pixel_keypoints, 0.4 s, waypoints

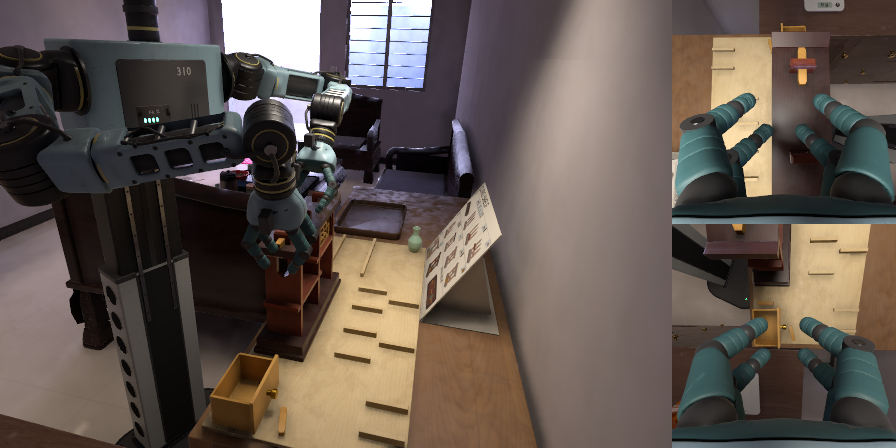R -87 51 663, -1 76 65, 97 16 -17, 30, tips 19 -23 131, 19 23 131, -19 23 131, -19 -23 131. L -59 -43 874, -18 96 -19, -97 -13 22, 55, tips 19 36 131, 19 -35 131, -19 -20 131, -19 20 132. Base. Camera 628, 3 -92 -39

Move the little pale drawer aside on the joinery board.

R429554558415637525443647526t500500500i500500500m500500500r500500500 L482391500456466499487472501t500500500i500500500m500501500r500500500 B500500500
